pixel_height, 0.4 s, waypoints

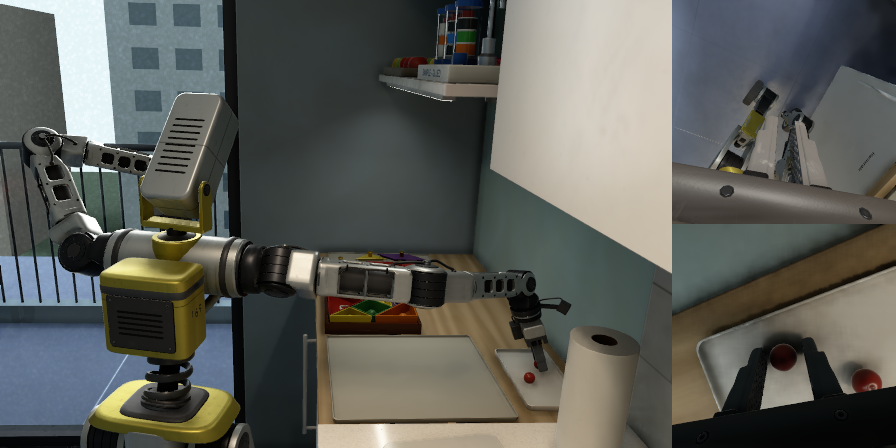R 507 673 1199, 34 94 -4, -11 -1 -99, 36. L -430 477 1423, 0 100 0, 97 0 24, 14. Base. Camera 697, 1 27 96, 100 -2 0

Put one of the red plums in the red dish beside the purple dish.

R539360025501500501497 L171245220 B500500500
